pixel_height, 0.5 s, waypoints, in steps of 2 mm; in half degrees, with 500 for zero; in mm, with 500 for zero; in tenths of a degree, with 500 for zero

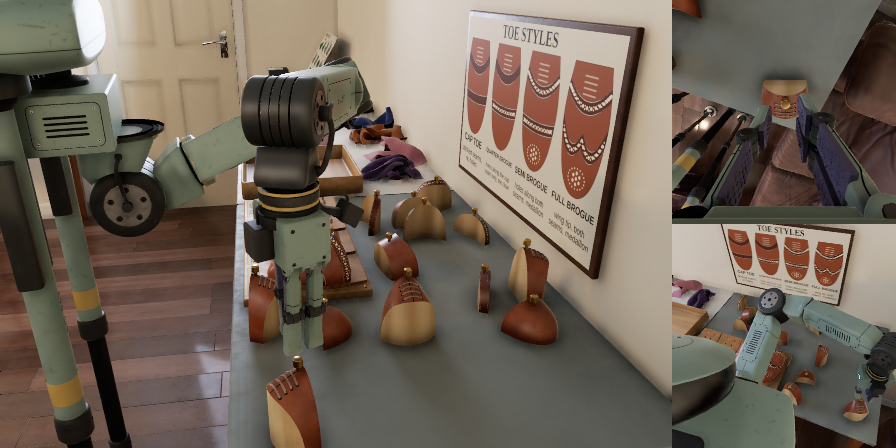R -51 357 548, 0 100 1, 50 1 -87, 26. Base. Camera 1312, -1 39 92, 100 1 0

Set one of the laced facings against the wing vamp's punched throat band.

R296352460499500500500 B500500500
